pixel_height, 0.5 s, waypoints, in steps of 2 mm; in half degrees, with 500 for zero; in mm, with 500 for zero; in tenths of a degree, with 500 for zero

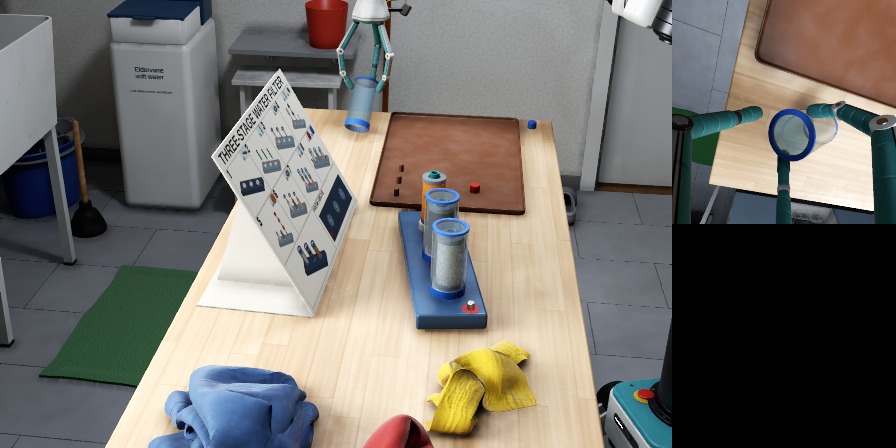R 75 725 2122, -3 99 -10, -33 -11 -94, 59, tips 0 -34 199, 32 18 200, -32 18 200. Base. Camera 1642, 0 46 89, 100 0 0

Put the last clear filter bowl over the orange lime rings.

R361083465537500488485t500500500i490499498m511498498 B500500500
